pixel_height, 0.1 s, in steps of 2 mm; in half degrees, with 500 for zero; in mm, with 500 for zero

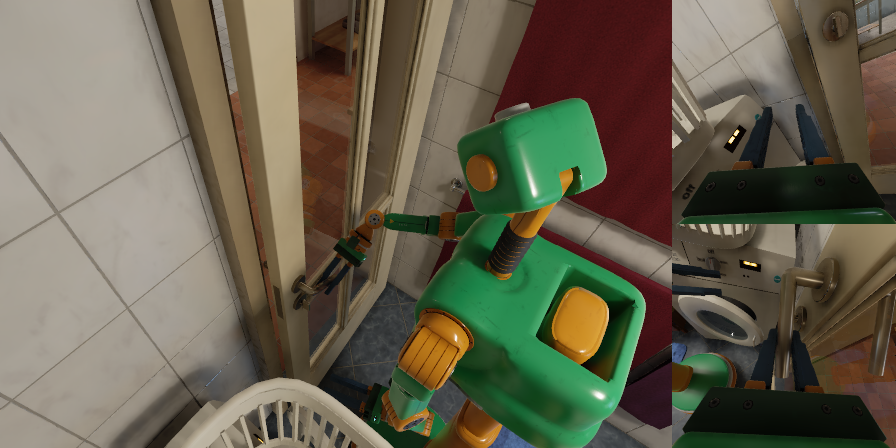R -1 947 578, -57 61 -55, -77 -15 63, 19. L 23 1035 347, -92 10 39, 40 35 85, 34. Camera 1894, 2 76 65, 100 -3 0

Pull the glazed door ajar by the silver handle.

R339291473510493492481 L331384429500500500500
